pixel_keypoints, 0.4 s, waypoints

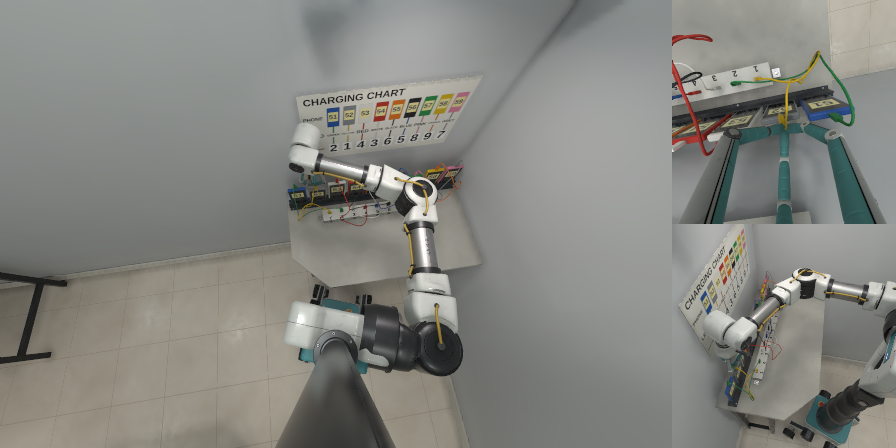R -88 -168 1033, 1 30 95, -84 -52 17, 0, tips 0 -4 200, 5 5 201, -5 4 200. Base. Camera 1077, 0 -36 -93

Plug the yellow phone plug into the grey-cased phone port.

R475415500t500508497i492493497m507495497 B500500500
